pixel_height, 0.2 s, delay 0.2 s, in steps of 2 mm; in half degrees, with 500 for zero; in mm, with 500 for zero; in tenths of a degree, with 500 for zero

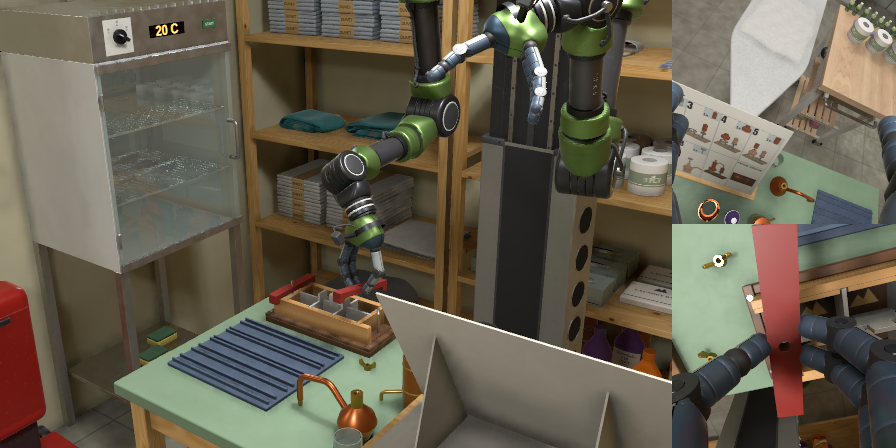R 39 700 1467, -8 99 -6, -71 -1 71, 17, tips 0 -17 145, 12 17 146, -12 17 147. L 201 216 1060, -47 59 -66, -88 -28 38, 126, tips 0 75 145, 12 -74 147, -12 -74 147. Base. Camera 1626, -1 36 93, 100 2 0

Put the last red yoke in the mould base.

R378294447512484496485t500513496i500488495m500486495 L484090705i500500500m500500500 B500500500
